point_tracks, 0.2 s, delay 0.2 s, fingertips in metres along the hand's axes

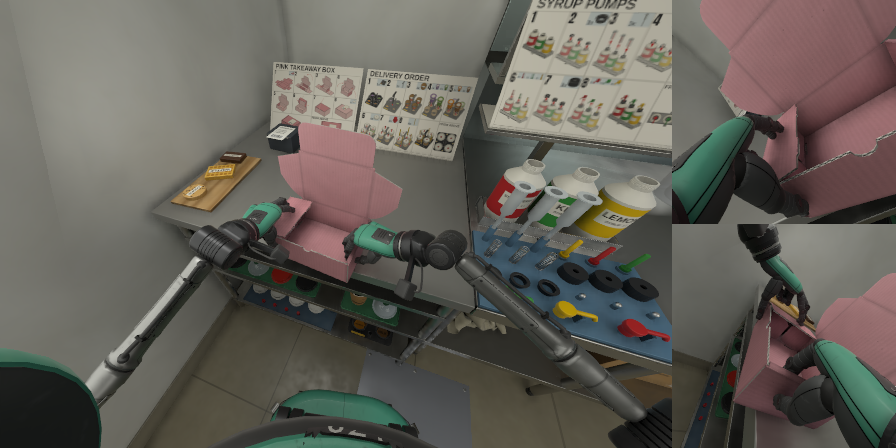R 43 81 546, -30 49 82, -76 -64 11, 3, tips 12 36 124, 25 53 126, 10 56 125, -10 43 56, -22 42 50. L -144 16 590, 8 35 93, -26 91 -32, 94, tips 15 1 125, 25 -109 123, 7 -108 123, -10 -42 59, -21 -40 53. Base. Head 7 42. Camera 508, -1 -68 -73
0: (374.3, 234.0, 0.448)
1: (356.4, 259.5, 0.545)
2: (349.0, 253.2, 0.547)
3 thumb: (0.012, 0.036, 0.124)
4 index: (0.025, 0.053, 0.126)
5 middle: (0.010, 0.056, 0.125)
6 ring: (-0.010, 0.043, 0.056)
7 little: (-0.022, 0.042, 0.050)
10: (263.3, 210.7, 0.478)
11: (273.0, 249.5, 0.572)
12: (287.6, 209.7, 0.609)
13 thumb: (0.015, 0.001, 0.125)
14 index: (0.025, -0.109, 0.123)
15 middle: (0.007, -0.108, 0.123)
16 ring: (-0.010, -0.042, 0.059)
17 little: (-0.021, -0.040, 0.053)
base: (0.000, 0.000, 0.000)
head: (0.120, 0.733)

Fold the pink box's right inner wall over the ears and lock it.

0: (359.6, 225.1, 0.460)
1: (355.0, 258.7, 0.547)
2: (348.2, 254.4, 0.554)
3 thumb: (0.021, 0.067, 0.110)
4 index: (0.018, 0.033, 0.115)
5 middle: (0.005, 0.041, 0.115)
6 ring: (-0.011, 0.044, 0.056)
10: (265.6, 213.5, 0.496)
11: (274.0, 250.9, 0.585)
12: (287.0, 217.8, 0.624)
13 thumb: (0.015, -0.002, 0.126)
14 index: (0.023, -0.097, 0.127)
15 middle: (0.006, -0.094, 0.126)
